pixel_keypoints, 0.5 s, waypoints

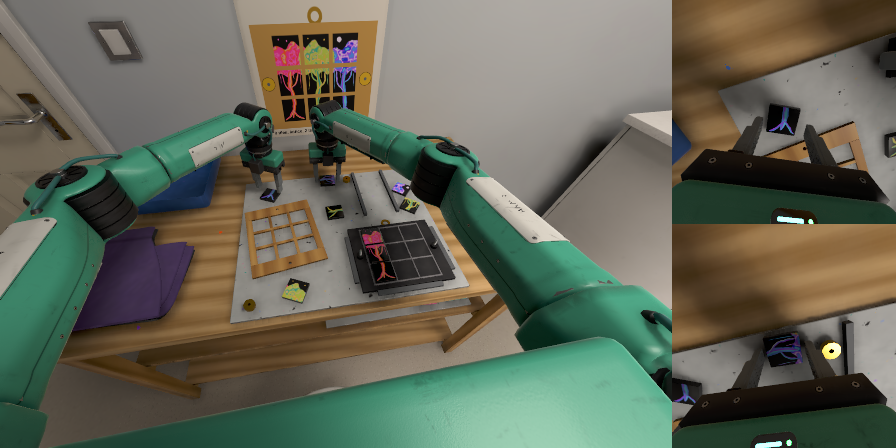R -29 -157 837, -2 66 75, 100 -6 8, 60. L -208 -118 772, -1 66 75, 95 24 -20, 61. Base. Head -10 49. Camera 556, 0 -66 -75

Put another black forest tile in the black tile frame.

R490382501482430501499428500 L425403526 B500500500 E499500
